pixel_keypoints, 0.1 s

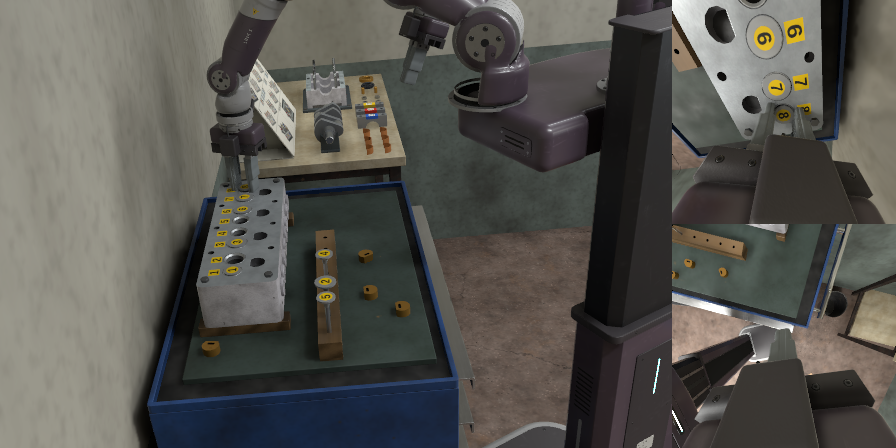R 147 -296 1470, -28 91 30, -45 -40 80, 0. L -181 -80 1439, 7 87 48, -94 -11 33, 27. Base. Camera 736, -8 -87 -48

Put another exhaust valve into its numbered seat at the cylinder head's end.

R590193500 L400354500396437501421441499
